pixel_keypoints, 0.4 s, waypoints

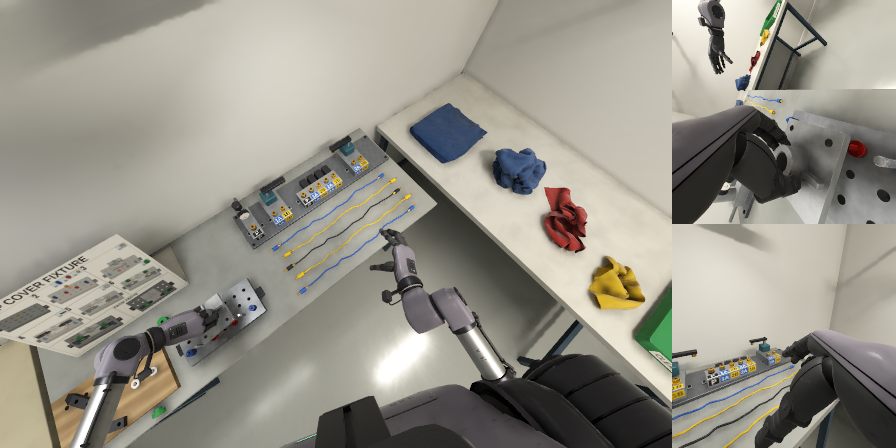R 133 80 693, -48 -15 87, 32 -95 2, 96, tips 15 -12 123, 26 105 124, 5 106 125, -16 106 122, -40 102 103. L -429 309 735, -8 -1 100, -98 18 -8, 39, tips 15 -19 124, 23 -73 125, 5 -74 126, -12 -42 56, -28 -40 51. Base. Camera 1765, 0 -36 -93

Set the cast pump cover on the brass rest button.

R571554500 L352668532366642529380639526t503465489i498518496m500519493r500501500l500501501 B500500500
